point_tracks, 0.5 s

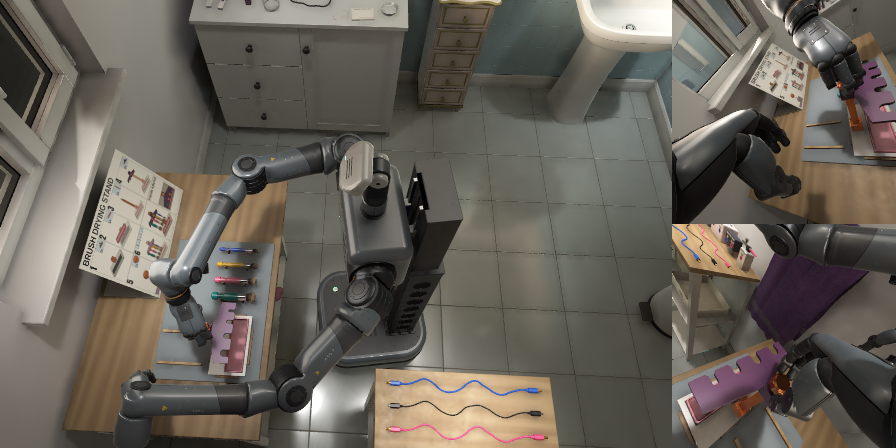R -373 291 1380, 1 44 90, 37 83 -41, 33, tips 17 22 124, 26 72 124, 6 72 125, -13 40 66. L -469 433 1261, 2 44 90, 53 76 -38, 46, tips 17 -15 124, 26 -78 125, 6 -78 125, -13 -40 66. Base. Camera 1597, -1 -44 -90
0: (190.8, 314.7, 1.272)
1: (199.9, 317.7, 1.391)
2: (204.8, 335.1, 1.369)
3: (0.017, 0.022, 0.124)
4: (0.026, 0.072, 0.124)
5: (0.006, 0.072, 0.125)
6: (-0.013, 0.040, 0.066)
10: (134.7, 384.8, 1.153)
11: (157.5, 403.0, 1.249)
12: (147.6, 380.1, 1.274)
13: (0.017, -0.015, 0.124)
14: (0.026, -0.078, 0.125)
15: (0.006, -0.078, 0.125)
16: (-0.013, -0.040, 0.066)
base: (0.000, 0.000, 0.000)

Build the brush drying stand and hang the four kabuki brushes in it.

0: (191.1, 315.1, 1.273)
1: (200.3, 322.1, 1.386)
2: (204.9, 330.7, 1.376)
3: (0.017, 0.025, 0.124)
4: (0.026, 0.065, 0.124)
5: (0.006, 0.066, 0.125)
10: (134.8, 385.1, 1.153)
11: (157.7, 403.2, 1.249)
12: (147.8, 380.3, 1.274)
14: (0.027, -0.077, 0.125)
15: (0.006, -0.077, 0.125)
